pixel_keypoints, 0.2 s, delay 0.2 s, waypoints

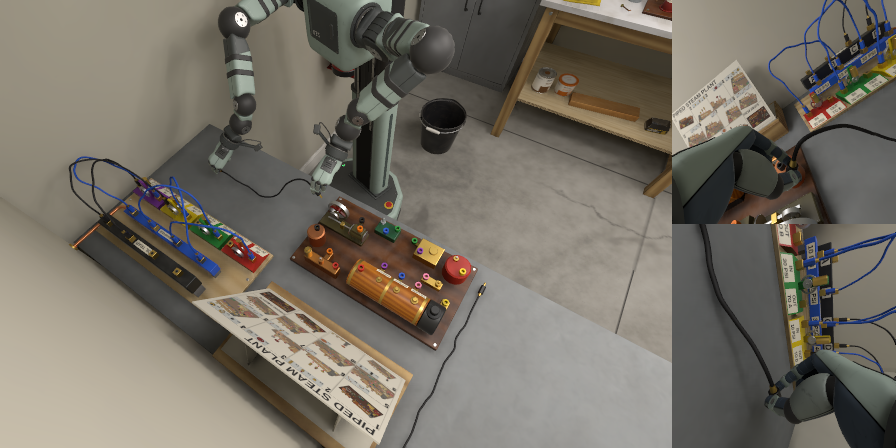R -409 -191 1246, -41 26 87, -45 77 -45, 3, tips 13 28 104, 13 49 106, 5 38 53, -9 36 47. L -59 -104 1051, -24 53 81, 40 -71 58, 2, tips 13 -30 104, 13 -51 105, 6 -38 53, -8 -37 46. Base. Camera 994, -5 -51 -86

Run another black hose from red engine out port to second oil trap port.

R384384514382406511380409515t501512496i502488495m500500500r500499500 L481399510474438507471443512t503484494i503518493m500500500r500500500 B506507520
